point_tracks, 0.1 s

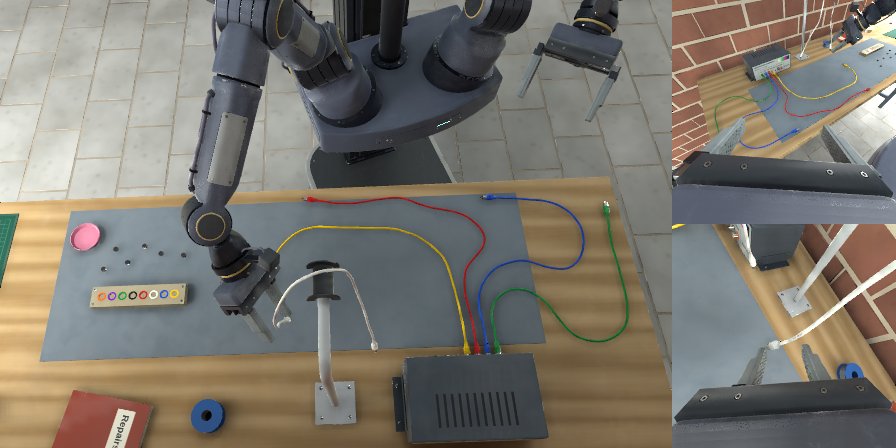R -104 170 874, 42 79 45, -42 61 -67, 50. L 384 -213 888, -38 90 19, -82 -43 37, 110. Base. Camera 939, -3 -42 -91
0: (239.3, 269.3, 0.820)
1: (284.3, 307.0, 0.898)
2: (263.9, 336.9, 0.851)
10: (588.1, 34.1, 0.865)
11: (519.4, 88.8, 0.912)
12: (592.7, 114.2, 0.864)
base: (0.000, 0.000, 0.000)

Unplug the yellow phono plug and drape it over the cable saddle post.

0: (227.3, 247.2, 0.831)
1: (271.9, 286.7, 0.909)
2: (254.9, 314.8, 0.857)
10: (587.9, 34.0, 0.865)
11: (519.3, 88.7, 0.912)
12: (592.6, 114.0, 0.864)
